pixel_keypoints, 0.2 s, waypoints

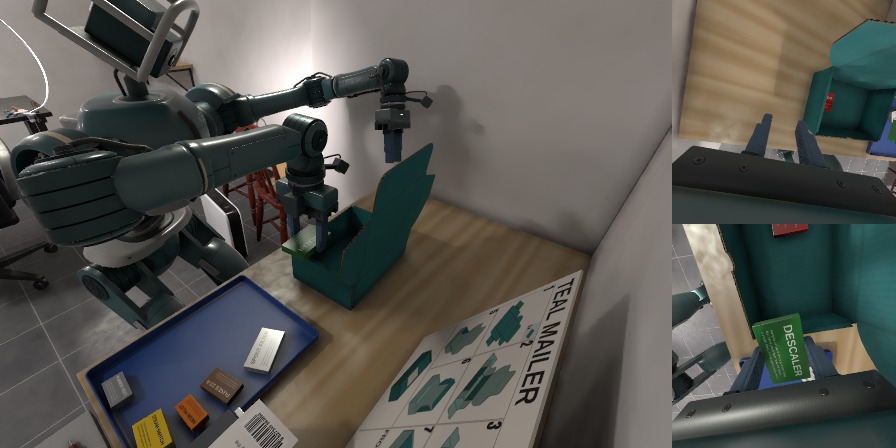R -56 29 629, -2 83 56, 83 33 -45, 54. L 153 -176 839, 6 96 26, -60 24 -76, 34. Base. Camera 512, 1 -83 -56

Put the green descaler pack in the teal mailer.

R496447549483516538509531550 L556330500551402500561399500 B500500500
